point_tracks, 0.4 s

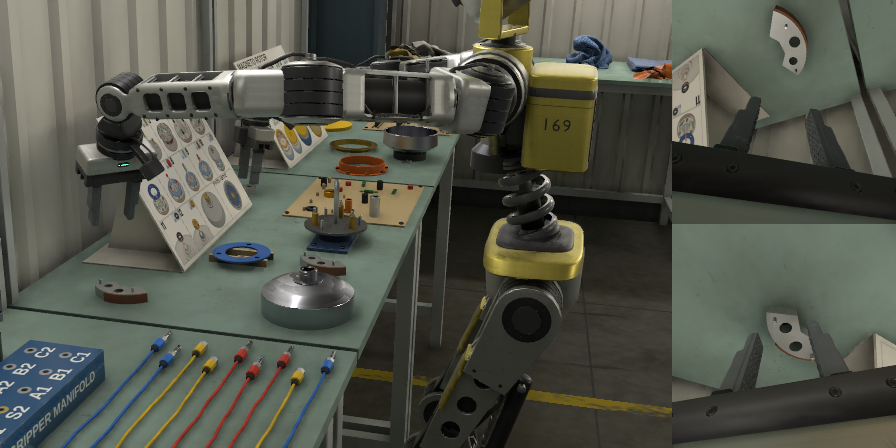R -202 -111 2030, -15 96 23, 53 28 -80, 48. L -356 -17 1395, -22 81 55, -81 16 -56, 48. Base. Camera 560, 3 -95 -31
0: (254.1, 123.8, 2.002)
1: (241.2, 171.7, 2.057)
2: (254.3, 178.5, 2.003)
10: (117.0, 147.8, 1.329)
11: (89.9, 215.7, 1.376)
12: (130.9, 209.1, 1.414)
base: (0.000, 0.000, 0.000)

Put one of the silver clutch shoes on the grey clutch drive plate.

0: (254.9, 129.0, 2.006)
1: (241.9, 176.7, 2.061)
2: (255.1, 183.7, 2.007)
10: (117.0, 147.9, 1.329)
11: (89.9, 215.7, 1.376)
12: (130.9, 209.2, 1.414)
